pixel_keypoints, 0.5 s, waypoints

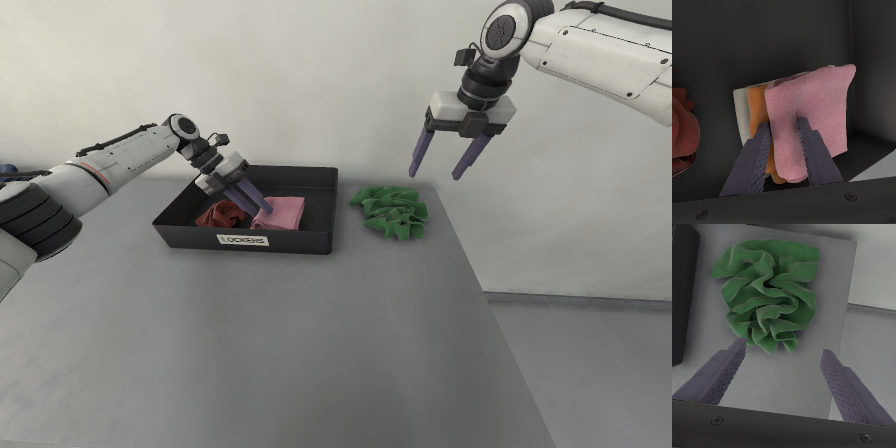R 228 -120 515, -4 54 84, 100 7 0, 91. L -208 -34 635, 52 64 56, 85 -34 -39, 34. Base. Head 6 43. Camera 475, 0 -73 -68

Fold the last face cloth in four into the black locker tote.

R624351499573419499621423500 L390430491432472488416484494 B499500500 E501500
